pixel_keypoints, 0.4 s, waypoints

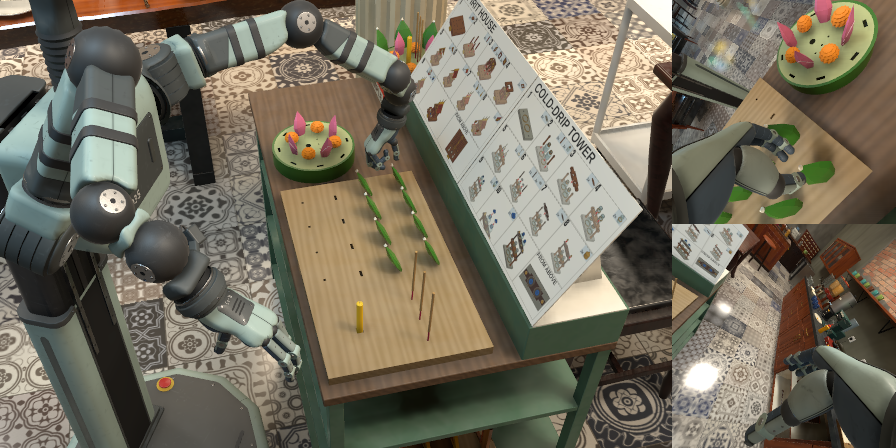R -100 165 962, 2 73 68, 97 15 -18, 81, tips 13 -10 103, 18 89 104, 3 90 105, -11 90 102. L 122 -148 1770, 42 60 68, 88 -44 -15, 24, tips 13 -21 105, 20 -57 106, 6 -58 105, -8 -34 55. Base. Camera 1214, -2 -73 -68

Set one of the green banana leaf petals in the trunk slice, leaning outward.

R411598500 L537366514563413514549423513t500500500i500501500m500501500r500500500 B500500500
